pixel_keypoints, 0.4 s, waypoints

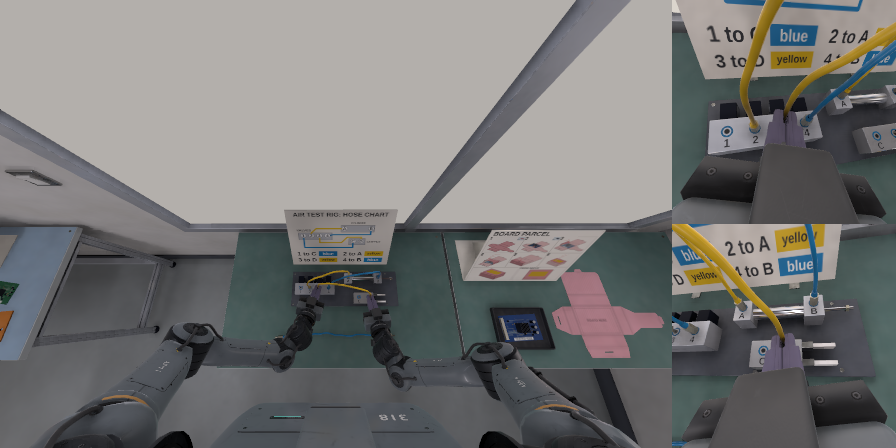R 140 306 911, -11 -51 85, 99 -13 6, 5. L -75 269 916, 22 -48 85, 96 26 -10, 5. Base. Head 0 69. Camera 1047, 0 -36 -93

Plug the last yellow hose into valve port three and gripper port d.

R540652517531613516534613515 L471634517483600516479598515 B500500500 E500500
